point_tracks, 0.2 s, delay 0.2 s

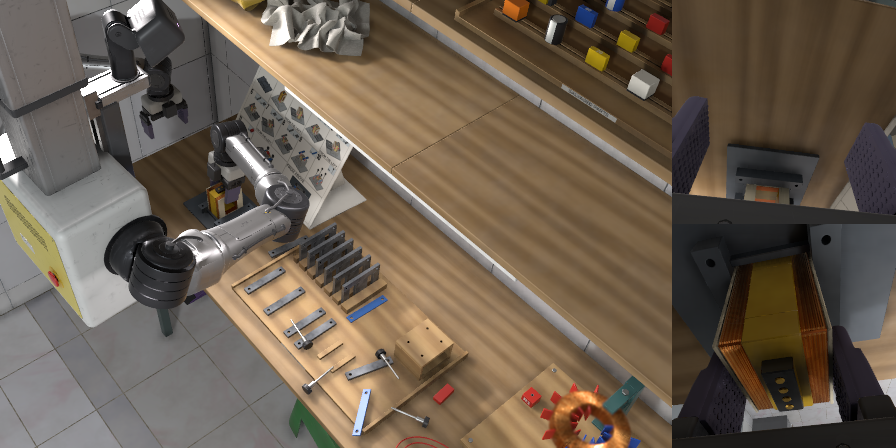R -290 -88 2021, -16 74 65, 64 59 -50, 55. L -458 -269 2094, -3 67 74, 77 -46 44, 94. Base. Camera 1544, 3 -67 -74
0: (226.8, 152.5, 1.942)
1: (215.2, 181.2, 2.040)
2: (231.7, 197.6, 2.002)
10: (159.0, 87.6, 2.005)
11: (183.1, 114.8, 2.119)
12: (146.4, 131.6, 2.069)
base: (0.000, 0.000, 0.000)

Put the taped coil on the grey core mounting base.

0: (226.9, 152.9, 1.943)
1: (213.7, 179.9, 2.044)
2: (233.4, 199.6, 1.999)
10: (159.0, 87.5, 2.004)
11: (183.1, 114.7, 2.119)
12: (146.4, 131.5, 2.069)
